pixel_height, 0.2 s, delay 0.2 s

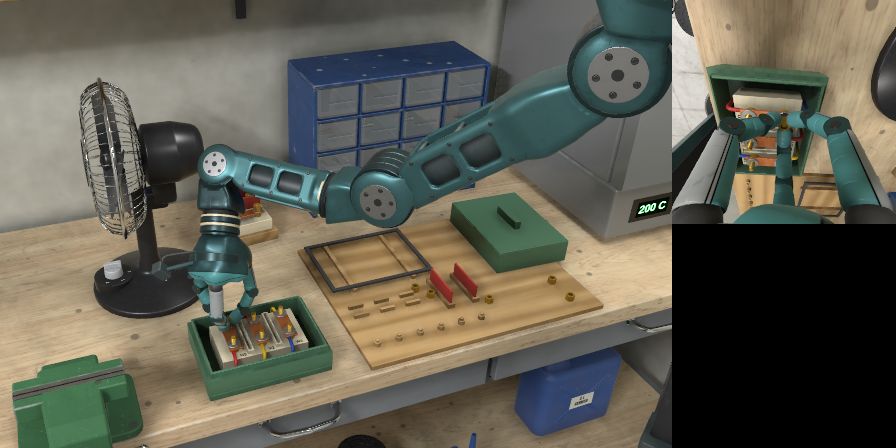R -163 758 930, 0 100 0, 6 0 100, 9, tips 0 -12 152, 11 6 150, -12 7 152. Base. Camera 833, 1 53 85, 100 -2 0

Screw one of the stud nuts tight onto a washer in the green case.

R224317076500596501500t500499500i500500500m499500500 B500500500
